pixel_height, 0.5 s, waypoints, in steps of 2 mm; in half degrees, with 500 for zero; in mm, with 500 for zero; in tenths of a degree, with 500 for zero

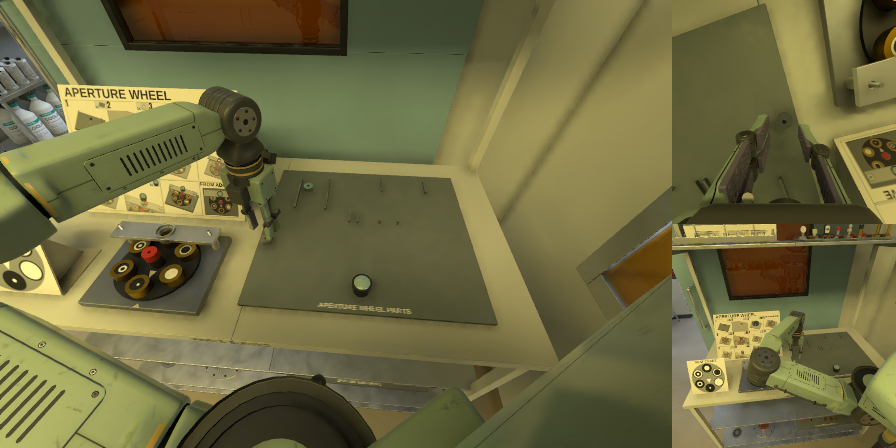R -161 438 399, 0 100 0, -93 0 36, 37. Base. Camera 1309, 0 74 67, 100 0 0

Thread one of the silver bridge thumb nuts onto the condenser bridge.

R264235415500500500500 B500500500
